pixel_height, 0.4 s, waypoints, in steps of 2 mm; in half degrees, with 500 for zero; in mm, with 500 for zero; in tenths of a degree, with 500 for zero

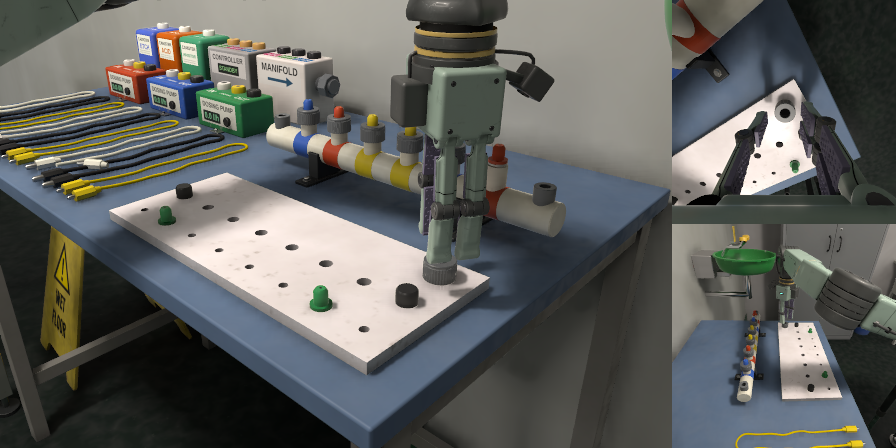R 91 237 485, 0 100 0, 22 0 -97, 42. Base. Camera 1099, -1 43 90, 100 2 0

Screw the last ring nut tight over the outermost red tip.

R440253418500498500500 B500500500
